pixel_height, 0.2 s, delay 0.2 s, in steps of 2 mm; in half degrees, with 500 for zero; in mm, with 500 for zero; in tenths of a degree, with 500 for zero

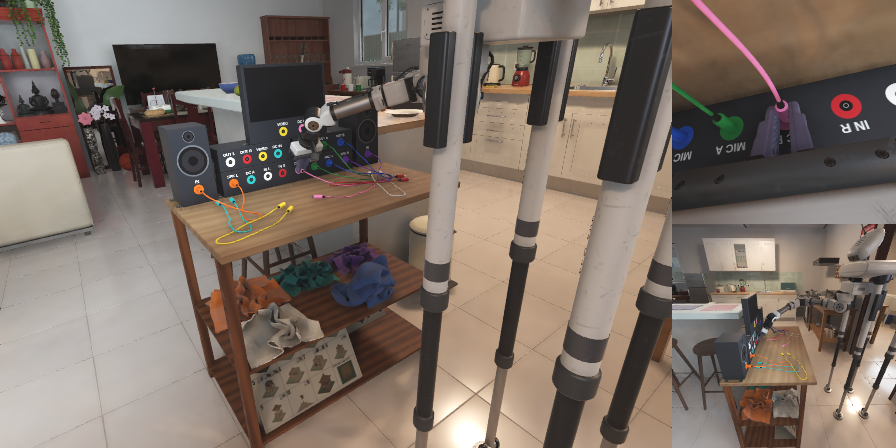R -149 357 1394, -30 85 44, -82 1 -57, 12. Base. Camera 1209, -2 39 92, 100 5 0

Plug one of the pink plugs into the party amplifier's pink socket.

R299167427502500501488 B500500500
